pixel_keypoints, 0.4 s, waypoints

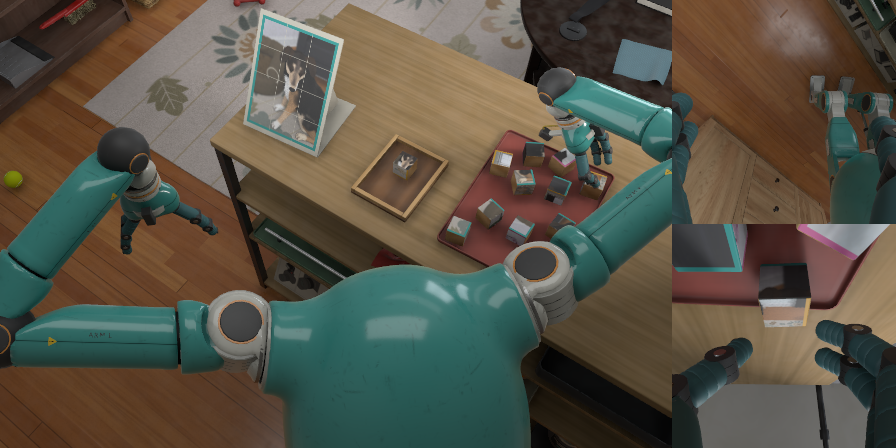R 549 -113 1342, 56 62 55, 42 -78 46, 46, tips 0 -32 145, 12 31 147, -12 31 147. L -291 20 1115, 5 52 85, 99 -16 4, 126, tips 0 75 145, 12 -74 147, -12 -74 147. Base. Camera 1191, -5 -52 -85

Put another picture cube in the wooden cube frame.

R733375529748453526757416527t500500500i500499500m500499500 L312458500
